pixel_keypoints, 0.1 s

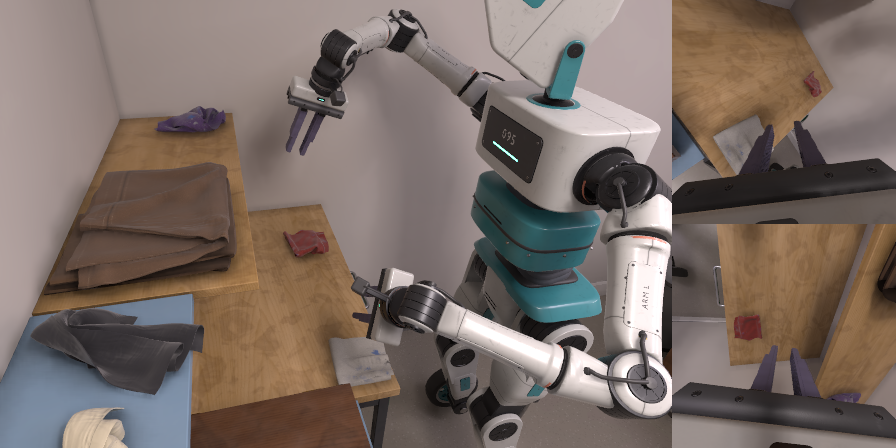R -97 -187 1052, -40 67 63, -90 -17 -39, 24. L 55 169 905, -30 16 94, 25 -94 23, 38. Base. Camera 1575, 3 -83 -55

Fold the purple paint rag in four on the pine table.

R472310505462375506445367506 L543619501527597503518635503 B500500500
